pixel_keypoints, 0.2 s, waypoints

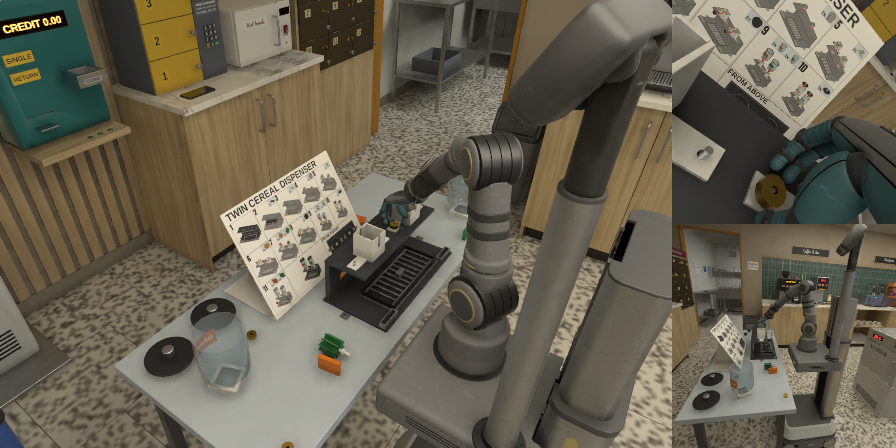R 156 -2 1273, 1 82 57, -67 -42 61, 33, tips 9 16 104, 21 62 105, 4 61 105. Base. Camera 887, -1 -82 -57

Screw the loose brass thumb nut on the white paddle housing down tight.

R559440500565504498548490501t504499500i500501500m501501500 B500500500
